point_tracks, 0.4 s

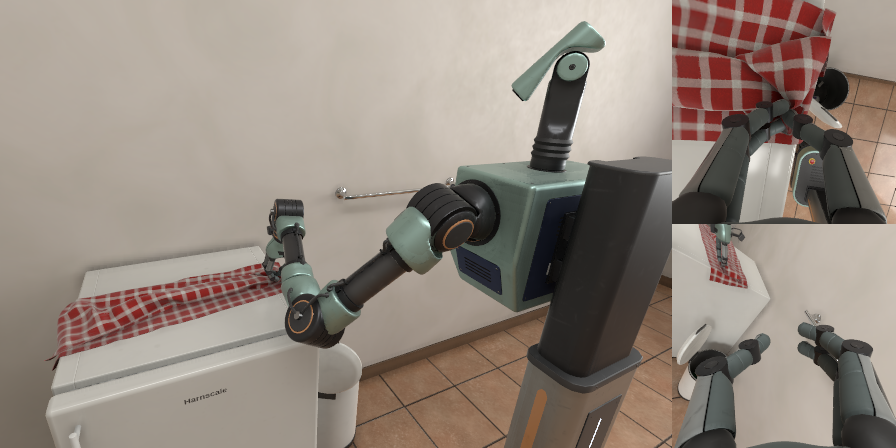R 361 -74 1235, -98 7 18, 1 -90 43, 30, tips 0 -24 145, 12 23 147, -12 23 146. L -177 150 1081, -23 77 60, 83 -16 53, 0, tips 0 7 145, 12 -3 147, -12 -4 146. Camera 1419, 4 -93 -35
0: (478.0, 198.4, 1.213)
1: (441.8, 207.9, 1.224)
2: (440.1, 195.0, 1.246)
3: (0.000, -0.024, 0.145)
4: (0.012, 0.023, 0.147)
5: (-0.012, 0.023, 0.146)
10: (281.2, 243.7, 1.010)
11: (278.7, 272.5, 1.086)
12: (272.6, 274.1, 1.076)
13: (0.000, 0.007, 0.145)
14: (0.012, -0.003, 0.147)
15: (-0.012, -0.004, 0.146)

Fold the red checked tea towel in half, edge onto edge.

0: (477.9, 198.5, 1.214)
1: (441.7, 208.0, 1.224)
2: (440.0, 195.0, 1.246)
3: (0.000, -0.024, 0.146)
4: (0.012, 0.024, 0.146)
10: (282.5, 245.0, 1.004)
11: (280.0, 274.0, 1.081)
12: (273.8, 275.6, 1.070)
13: (0.000, -0.008, 0.138)
14: (0.012, 0.010, 0.141)
15: (-0.012, 0.006, 0.142)
